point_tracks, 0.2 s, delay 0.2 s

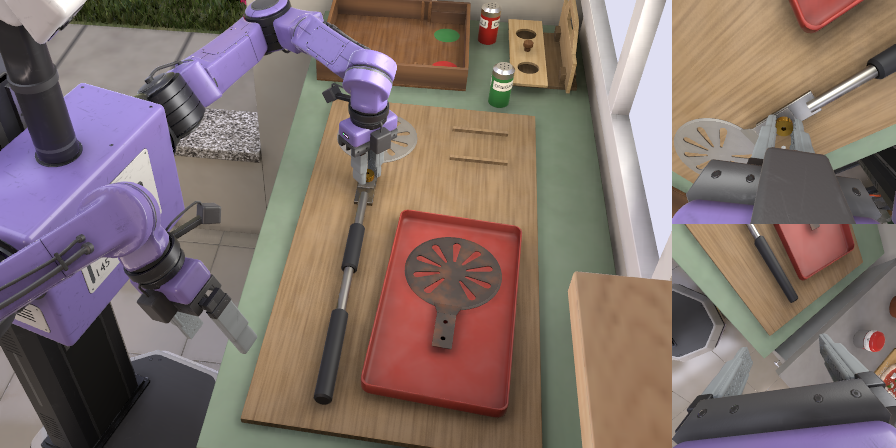R -152 137 971, 43 69 59, 76 8 -65, 94. L 57 -95 1401, 1 71 71, -81 42 -41, 24. Camera 969, -1 -71 -71
0: (162.8, 269.5, 0.901)
1: (187.4, 323.6, 1.008)
2: (246.3, 338.9, 0.935)
10: (367.5, 118.4, 1.316)
11: (356.5, 175.7, 1.392)
12: (375.4, 166.3, 1.410)

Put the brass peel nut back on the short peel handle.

0: (162.8, 269.7, 0.901)
1: (187.5, 323.7, 1.008)
2: (246.4, 339.1, 0.935)
10: (367.8, 118.4, 1.317)
11: (361.2, 169.7, 1.404)
12: (371.4, 172.3, 1.399)
